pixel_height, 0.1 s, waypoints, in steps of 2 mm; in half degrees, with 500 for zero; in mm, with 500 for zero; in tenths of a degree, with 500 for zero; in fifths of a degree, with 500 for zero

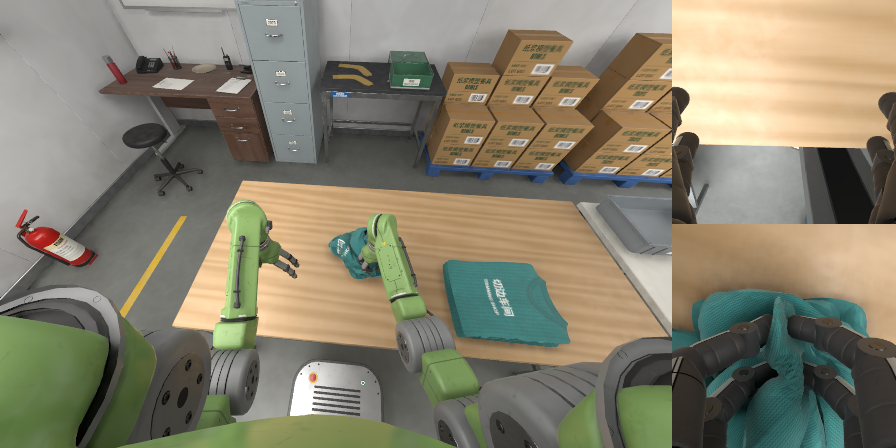R 136 785 381, 0 100 0, -97 0 -26, 3, tips 19 -10 144, 18 8 143, -18 10 144, -18 -10 144. L -201 651 308, 0 100 0, 100 0 -9, 126, tips 18 74 147, 18 -74 147, -18 -74 147, -18 74 147. Base. Head 5 53. Camera 1638, 0 80 59, 100 0 0

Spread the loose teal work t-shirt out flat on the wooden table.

R371258448500500500497t500522488i500471483m500469481r500532481 L271267494 B501500500
